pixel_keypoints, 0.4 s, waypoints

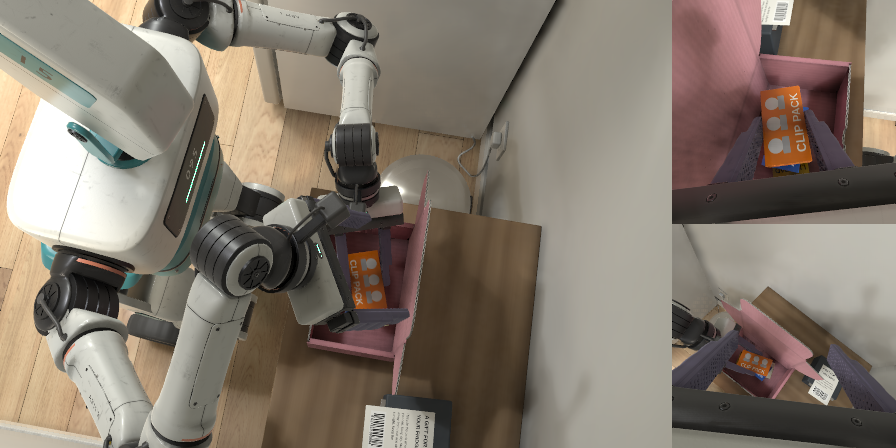R 51 53 864, 57 9 81, 34 88 -34, 120. L 51 93 1178, 9 81 58, -99 14 -4, 54. Base. Camera 1262, 1 -26 -97

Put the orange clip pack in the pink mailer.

R483556500 L523503534508591532548583531
